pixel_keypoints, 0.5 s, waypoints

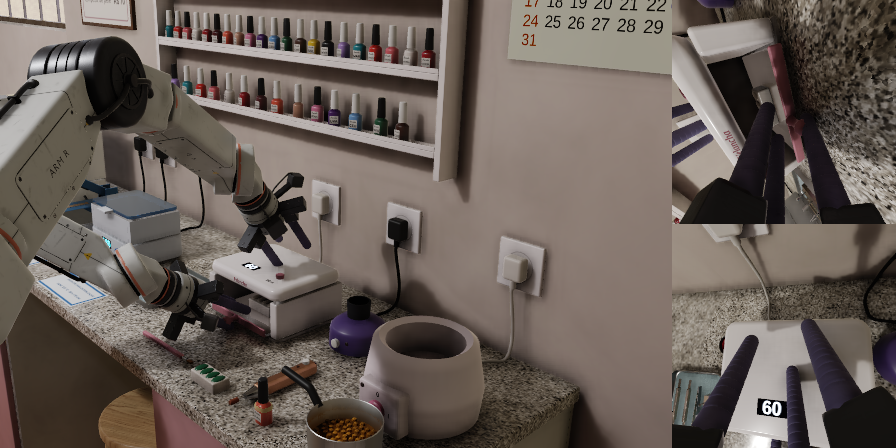R -93 47 1395, 32 57 75, 94 -25 -22, 60. L -187 163 1338, 61 33 72, -40 91 -8, 36. Camera 1410, 1 -95 -32

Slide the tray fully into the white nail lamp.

R426496505430558504471542504 L356603507397648507410607507
